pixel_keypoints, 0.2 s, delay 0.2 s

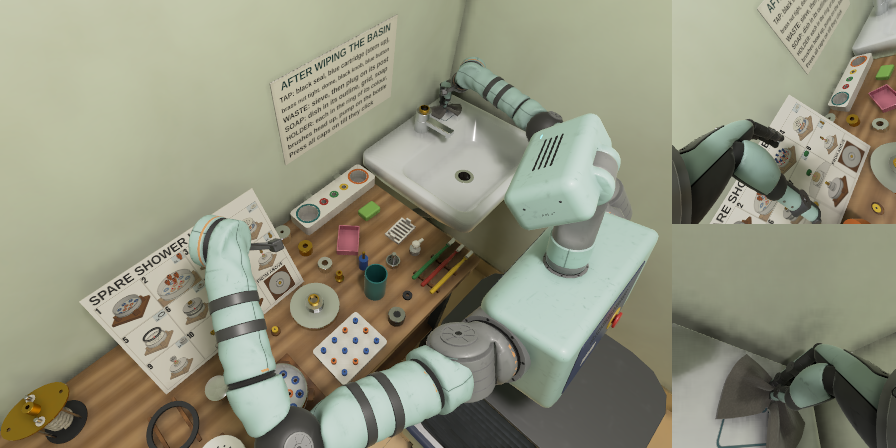R 376 -418 1399, 4 60 80, -23 -77 59, 0, tips 13 33 104, 20 40 105, 5 42 105. L -187 59 782, 4 60 80, 39 73 -56, 81, tips 13 10 103, 18 -89 104, 3 -90 105. Base. Camera 968, -4 -60 -80

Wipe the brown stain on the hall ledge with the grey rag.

R617271508611320508609315508t510549458i490474482m497474479 L388487501410574500397515500 B500500500
